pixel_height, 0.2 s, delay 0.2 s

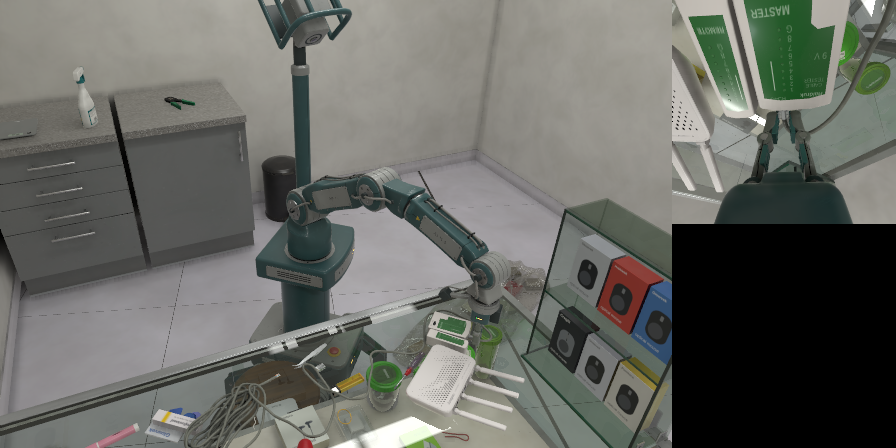R 341 917 944, 0 100 0, 43 0 90, 11. Base. Camera 937, 0 53 85, 100 0 0

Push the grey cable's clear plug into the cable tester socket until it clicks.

R474336020500500500490 B500500500
